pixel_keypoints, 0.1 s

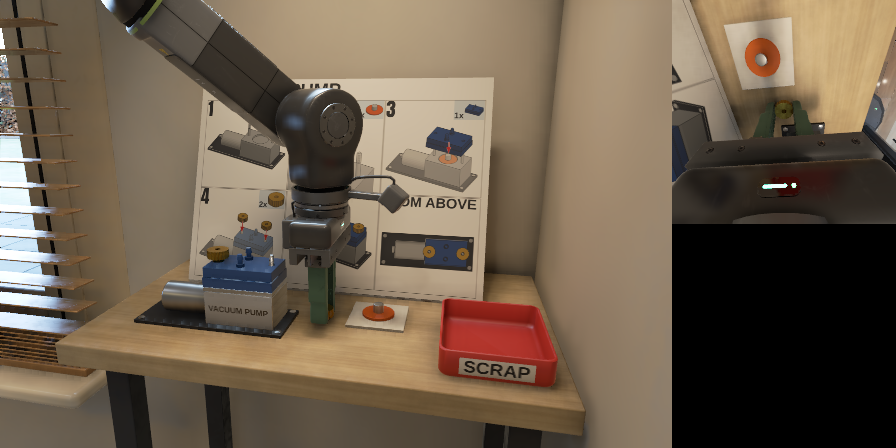R -16 103 616, 1 97 26, -23 25 -94, 24. Camera 273, 0 -97 -26

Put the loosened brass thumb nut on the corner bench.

R485482500492610509480637491
